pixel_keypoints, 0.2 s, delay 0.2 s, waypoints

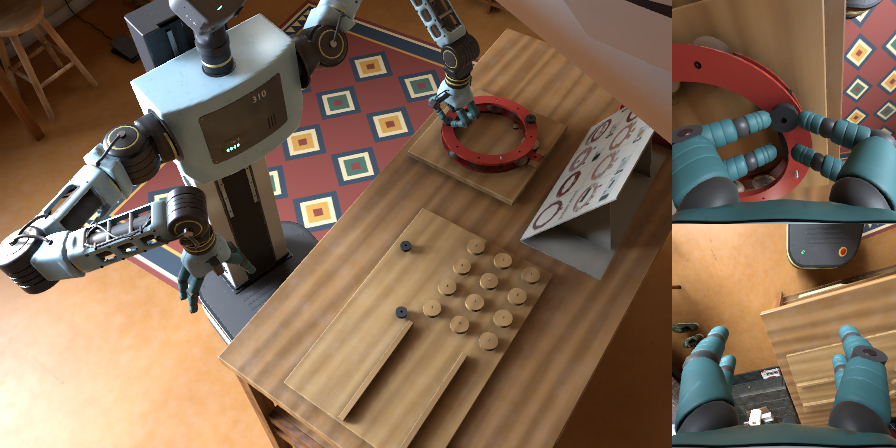R -228 110 1217, 7 58 81, 78 -54 32, 112, tips 19 -66 131, 19 66 131, -19 66 131, -19 -66 131. L 301 -266 1636, 7 59 81, -67 -58 47, 21, tips 19 18 109, 19 -19 109, -19 -15 107, -19 15 107. Base. Camera 1248, -7 -58 -81

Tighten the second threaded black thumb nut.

R366532500352613500409555500t500500500r500500500 L622301492619349491616358495t500497499i500504498m500500500r500500500 B500500500
